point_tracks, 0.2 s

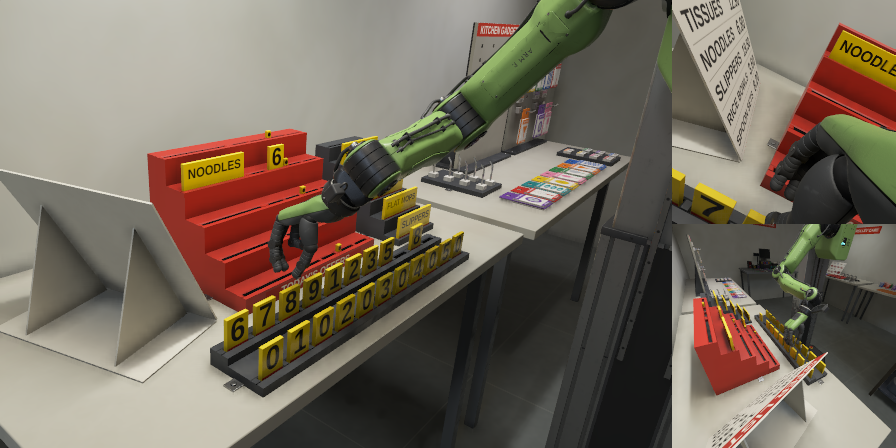R -77 72 916, -21 95 23, -78 -30 54, 19, tips 15 30 124, 24 64 126, 6 64 125, -10 40 66. Base. Camera 526, 7 -93 -36
0: (302.5, 196.7, 0.888)
1: (297.1, 270.4, 0.905)
2: (279.9, 262.3, 0.926)
3: (0.015, 0.030, 0.124)
4: (0.024, 0.064, 0.126)
5: (0.006, 0.064, 0.125)
6: (-0.010, 0.040, 0.066)
base: (0.000, 0.000, 0.000)

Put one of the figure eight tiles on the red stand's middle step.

0: (301.5, 204.0, 0.890)
1: (297.8, 277.3, 0.908)
2: (280.7, 269.4, 0.930)
5: (0.006, 0.063, 0.125)
